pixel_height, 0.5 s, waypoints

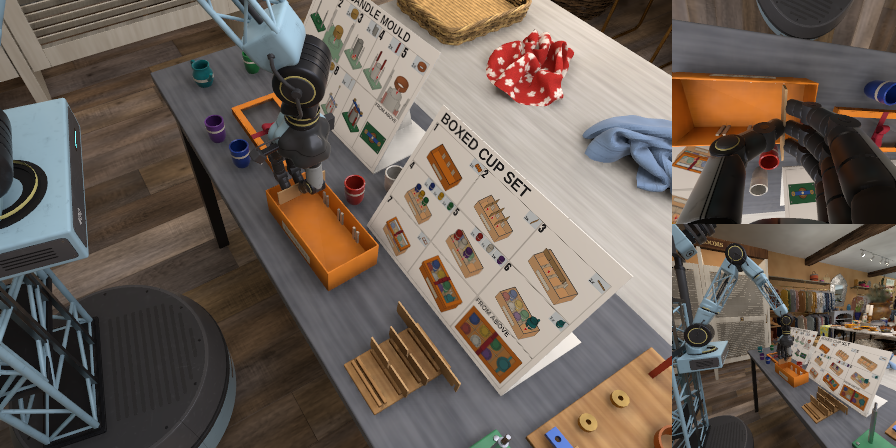R -70 747 677, -7 99 10, -55 -12 83, 0, tips 0 -11 175, 30 9 178, 0 9 178, -30 9 178. Base. Camera 863, 0 80 61, 100 0 0

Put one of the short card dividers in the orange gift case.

R302190084500500499501t500526485i500486494m500487494r500487494 B500500500
